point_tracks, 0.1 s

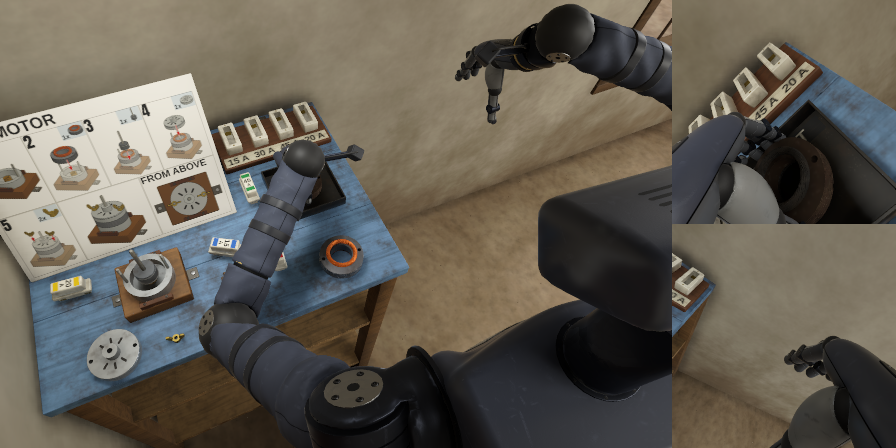R 259 -237 839, -3 54 84, -32 -81 50, 96, tips 15 -12 123, 21 106 124, 4 106 125, -13 107 122, -28 104 102. L -74 -95 1017, -3 54 84, 25 82 -51, 89, tips 15 3 125, 22 -100 125, 4 -100 126, -13 -96 121, -27 -93 108. Base. Camera 844, 3 -54 -84
0: (497.7, 36.7, 0.738)
1: (491.2, 115.9, 0.810)
2: (461.4, 73.9, 0.868)
3: (0.015, -0.012, 0.123)
4: (0.021, 0.106, 0.124)
5: (0.004, 0.106, 0.125)
6: (-0.013, 0.107, 0.122)
7: (-0.028, 0.104, 0.102)
10: (300.1, 143.7, 0.916)
11: (307.2, 199.9, 0.989)
12: (296.9, 162.1, 1.045)
13: (0.015, 0.003, 0.125)
14: (0.022, -0.100, 0.125)
15: (0.004, -0.100, 0.126)
16: (-0.013, -0.096, 0.121)
17: (-0.027, -0.093, 0.108)
base: (0.000, 0.000, 0.000)

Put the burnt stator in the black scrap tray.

0: (497.8, 36.6, 0.737)
1: (491.4, 115.8, 0.810)
2: (461.5, 73.7, 0.868)
10: (301.1, 137.0, 0.891)
11: (308.7, 196.5, 0.962)
12: (297.3, 155.4, 1.022)
13: (0.015, 0.013, 0.123)
14: (0.021, -0.110, 0.122)
15: (0.004, -0.109, 0.125)
16: (-0.013, -0.109, 0.120)
17: (-0.028, -0.106, 0.102)
